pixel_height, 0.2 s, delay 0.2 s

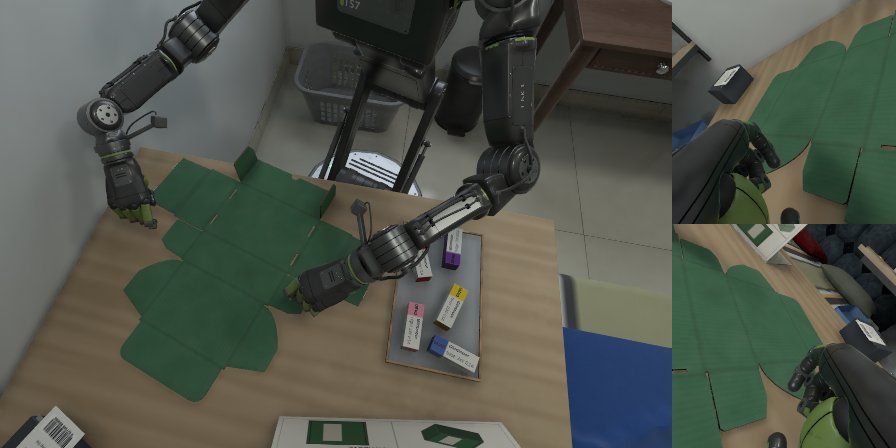R -390 734 397, 6 99 -15, 33 -17 -93, 26, tips 17 18 106, 16 75 107, 6 44 74, -10 40 66, -21 39 60. L -32 730 217, -17 98 -5, 94 18 29, 25, tips 16 -19 106, 16 -75 107, 6 -44 75, -10 -40 66, -22 -39 60. Base. Camera 798, 2 89 46, 100 -2 0

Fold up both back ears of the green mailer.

R155219050500500500501t499500501i500500500m500500501r500500499l501500500 L312297055500500500501t500500500i500500500m500500500r500500499l501500500 B500500500
